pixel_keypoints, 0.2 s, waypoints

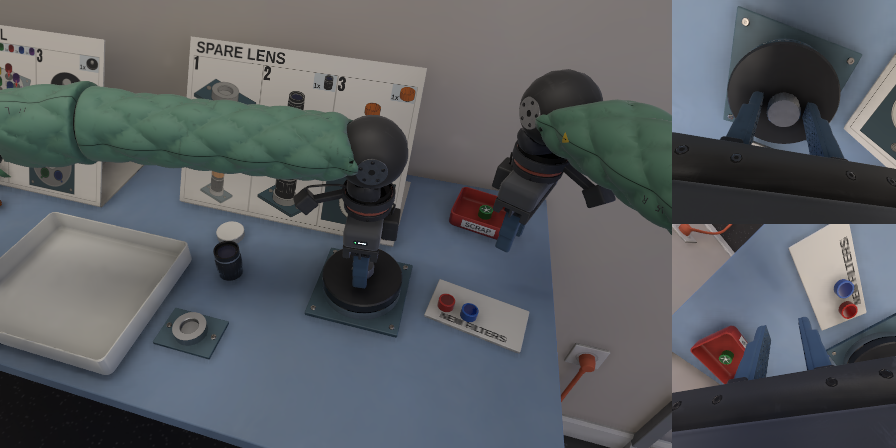R 260 16 681, -1 73 69, -63 52 -57, 32. L 41 65 699, -1 73 68, 19 -67 72, 45. Camera 585, 1 -73 -69

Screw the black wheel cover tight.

R697417500679501500666529500 L530472500518539499532585501
